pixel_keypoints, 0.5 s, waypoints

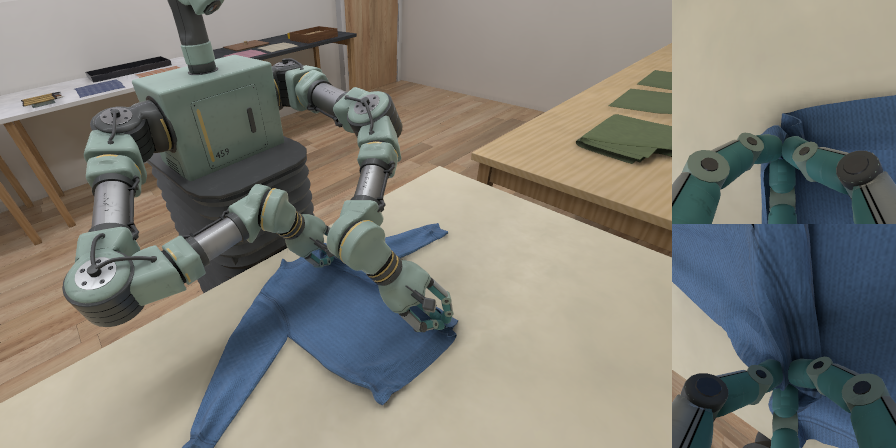R -14 66 866, 48 40 78, -82 52 24, 3, tips 0 -8 147, 9 6 147, -8 6 148. L 192 177 686, 67 64 38, -42 75 -51, 1, tips 0 7 147, 8 -5 147, -7 -6 147. Base. Camera 601, -8 -80 -59

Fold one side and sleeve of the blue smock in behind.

R460518493497537491481552499t500524484i472483477m529482475 L555598486592669478600634497t500475484i470518476m528517476
